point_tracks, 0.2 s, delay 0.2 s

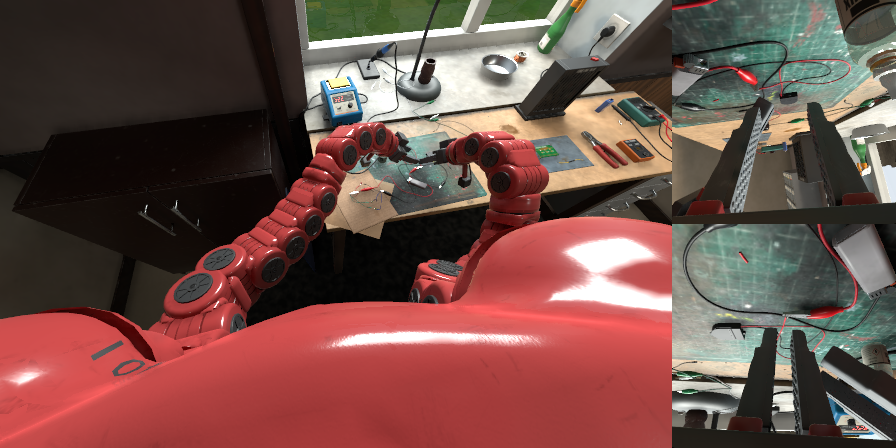R 293 -210 739, -22 -13 97, -95 24 -18, 12. L 244 -223 724, 71 -2 71, -38 -86 34, 40. Camera 589, 0 -45 -89
0: (449.7, 153.4, 0.623)
1: (428.0, 158.6, 0.742)
2: (419.6, 160.4, 0.737)
10: (391.0, 145.7, 0.639)
11: (406.1, 147.0, 0.734)
12: (415.2, 161.0, 0.714)

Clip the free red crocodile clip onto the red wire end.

0: (443.2, 154.9, 0.635)
1: (425.5, 160.1, 0.755)
2: (416.9, 161.9, 0.751)
10: (390.9, 145.7, 0.639)
11: (406.0, 146.9, 0.734)
12: (415.1, 160.9, 0.714)
